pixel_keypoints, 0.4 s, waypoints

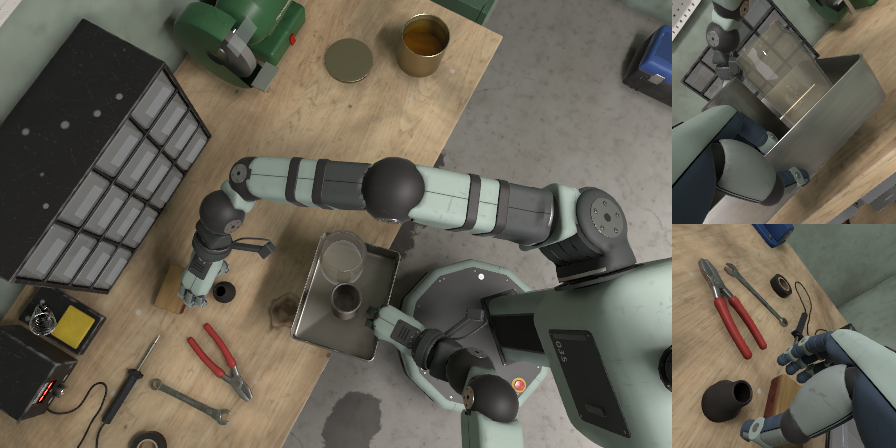R -231 115 866, -6 28 96, -55 79 -27, 60, tips 13 3 105, 18 75 106, 4 76 106, -11 76 102. L 82 158 831, -22 -1 98, 85 49 20, 0, tips 12 -28 104, 15 -41 105, 5 -39 102, -10 -36 99. Camera 965, 2 -21 -98

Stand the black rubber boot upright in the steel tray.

R365574523391568519367615521t500500500i500500500m500500500r500499500 L570653498549633498540625498t501473487i501512495m500503498r501504498
